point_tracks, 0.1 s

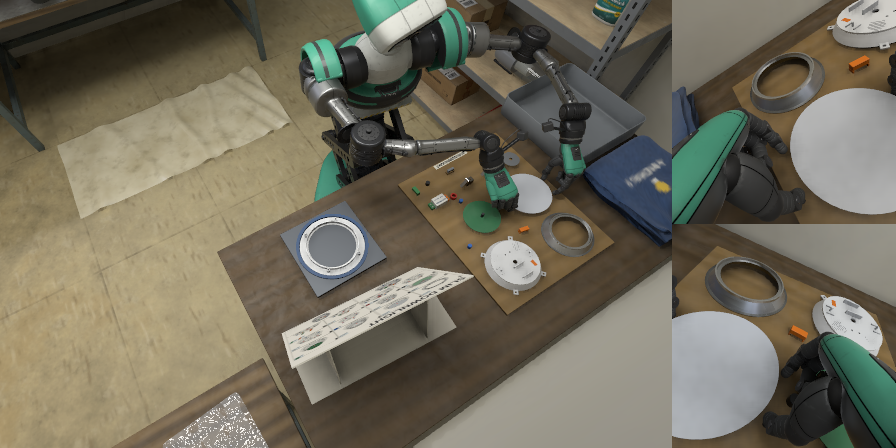R 512 -70 1231, 25 41 88, 35 81 -48, 28, tips 15 17 124, 15 76 125, 6 44 75, -10 40 66, -21 39 60. L 666 -123 1254, -20 56 80, -34 -81 48, 28, tips 15 -17 125, 15 -76 126, 6 -44 75, -10 -41 66, -21 -39 60. Base. Camera 1870, -3 -50 -87
0: (508.0, 180.1, 1.125)
1: (498.8, 193.9, 1.242)
2: (507.4, 206.0, 1.219)
3: (0.015, 0.017, 0.124)
4: (0.015, 0.076, 0.125)
5: (0.006, 0.044, 0.075)
6: (-0.010, 0.040, 0.066)
7: (-0.021, 0.039, 0.060)
10: (575.6, 156.3, 1.158)
11: (544.9, 177.5, 1.265)
12: (554.1, 189.1, 1.242)
13: (0.015, -0.017, 0.125)
14: (0.015, -0.076, 0.126)
15: (0.006, -0.044, 0.075)
16: (-0.010, -0.041, 0.066)
17: (-0.021, -0.039, 0.060)
base: (0.000, 0.000, 0.000)

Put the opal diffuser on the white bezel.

0: (508.5, 179.7, 1.126)
1: (499.4, 193.5, 1.243)
2: (508.0, 205.7, 1.220)
4: (0.015, 0.076, 0.126)
10: (574.7, 156.7, 1.158)
11: (544.0, 177.9, 1.265)
12: (553.3, 189.5, 1.242)
